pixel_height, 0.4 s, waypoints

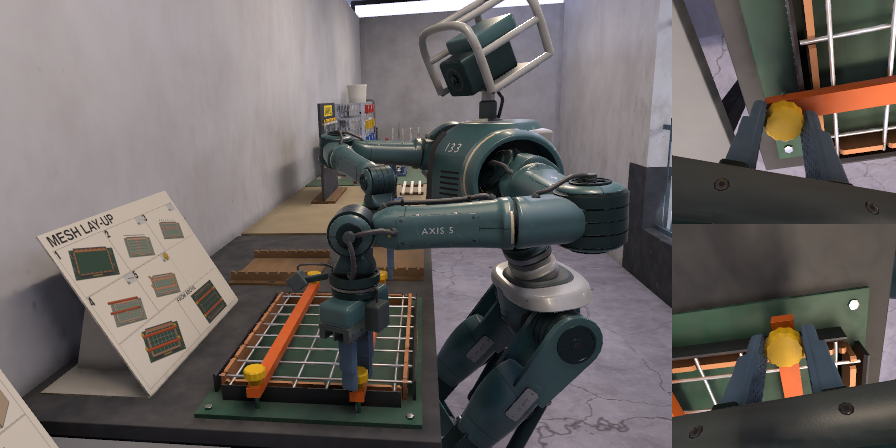R 81 374 1132, 0 100 1, 100 0 -7, 31. L 13 374 691, -1 100 0, 54 1 84, 31. Base. Camera 436, -1 22 98, 100 5 0

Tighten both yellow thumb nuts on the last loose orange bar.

R379274062500603501469 L356372062500604501469 B500500500
